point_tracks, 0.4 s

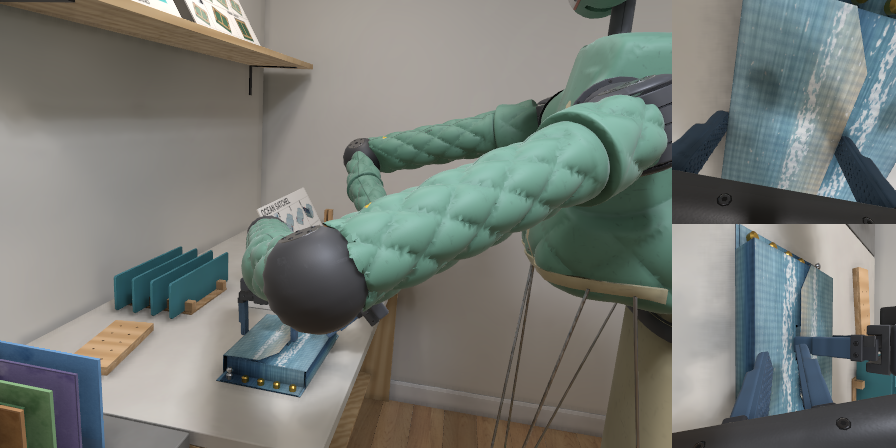R -20 211 1064, -79 61 -3, -59 -77 -23, 24. L -142 230 1089, -2 98 21, 97 7 -25, 102. Base. Camera 517, 5 -97 -22
0: (371.1, 289.1, 1.067)
1: (331.7, 332.0, 1.069)
2: (319.3, 316.8, 1.059)
10: (267.7, 276.8, 1.065)
11: (295.2, 334.2, 1.074)
12: (242.0, 327.2, 1.105)
base: (0.000, 0.000, 0.000)

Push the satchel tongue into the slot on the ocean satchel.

0: (344.8, 266.4, 1.142)
1: (311.7, 310.0, 1.139)
2: (298.5, 295.6, 1.140)
10: (268.0, 276.7, 1.067)
11: (295.2, 333.8, 1.077)
12: (242.8, 327.0, 1.106)
base: (0.000, 0.000, 0.002)
